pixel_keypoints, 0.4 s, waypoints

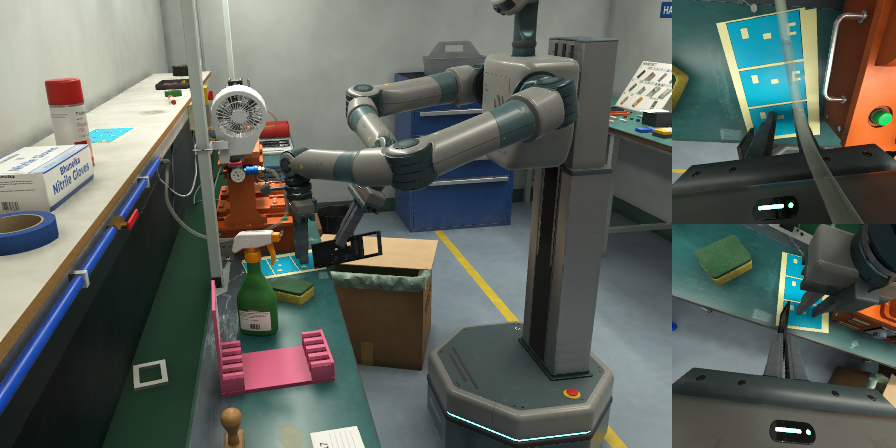R 12 42 1571, -46 84 29, -27 -45 85, 5. L -92 87 1624, 3 94 33, -32 -30 90, 31. Base. Camera 632, -3 -94 -33

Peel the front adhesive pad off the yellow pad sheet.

R524461500503521504501516500 L463488501463545503469557499 B500500500
